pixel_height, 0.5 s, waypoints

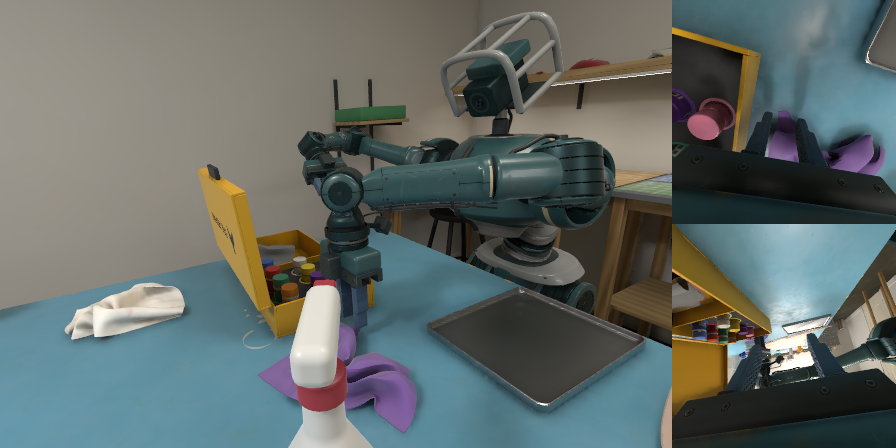R -5 186 868, 34 58 -74, 91 0 42, 60. L 11 309 508, 2 100 -2, 50 -3 -87, 32. Base. Camera 338, -2 29 96, 100 6 0

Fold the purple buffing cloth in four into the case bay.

R337195152 L350324013498498499500
